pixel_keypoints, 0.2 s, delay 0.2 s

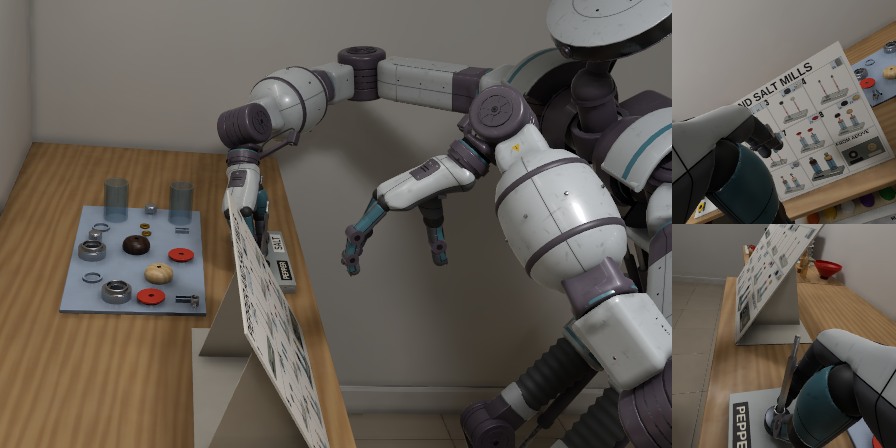R -148 53 1640, 22 93 30, -32 36 -88, 1, tips 21 43 153, 24 74 155, 9 55 83. L 89 49 1262, -13 90 42, 94 -2 33, 119, tips 22 14 152, 30 -130 154, 6 -130 154. Base. Camera 809, 13 -90 -42

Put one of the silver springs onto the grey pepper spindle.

R407454501424539499420544502t500504499i500497499m500500500 L573436500 B500500500
